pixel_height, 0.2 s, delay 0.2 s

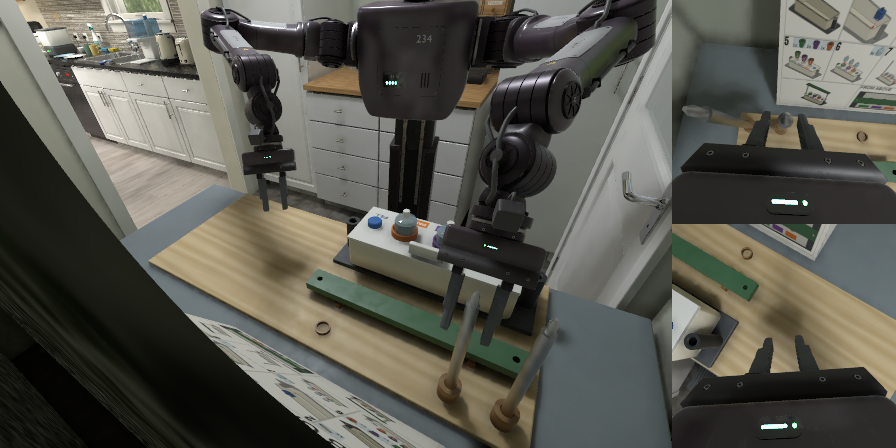R -163 402 623, 4 89 -45, -100 0 -8, 31. L 144 363 256, -30 81 -50, -86 0 52, 38. Base. Camera 549, -4 60 80, 100 6 0

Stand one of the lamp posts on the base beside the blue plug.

R274204147 L466326186500500500462 B500500500
